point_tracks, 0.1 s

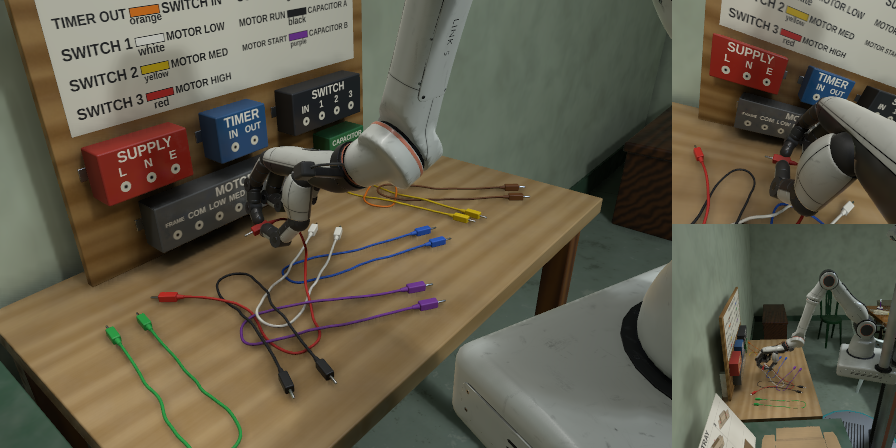R -115 11 877, -43 75 50, -51 -66 55, 0, tips 25 52 154, 27 80 157, 9 64 89, -14 61 79, -31 60 72. Base. Camera 497, -4 -88 -48
0: (290.8, 168.2, 0.817)
1: (263.7, 234.1, 0.872)
2: (258.2, 225.5, 0.883)
3: (0.025, 0.052, 0.154)
4: (0.027, 0.080, 0.157)
5: (0.009, 0.064, 0.089)
6: (-0.014, 0.061, 0.079)
7: (-0.031, 0.060, 0.072)
base: (0.000, 0.000, 0.000)

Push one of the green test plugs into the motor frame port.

0: (296.0, 167.2, 0.819)
1: (269.2, 235.1, 0.869)
2: (261.8, 227.0, 0.878)
3: (0.028, 0.072, 0.144)
4: (0.030, 0.060, 0.145)
6: (-0.014, 0.060, 0.079)
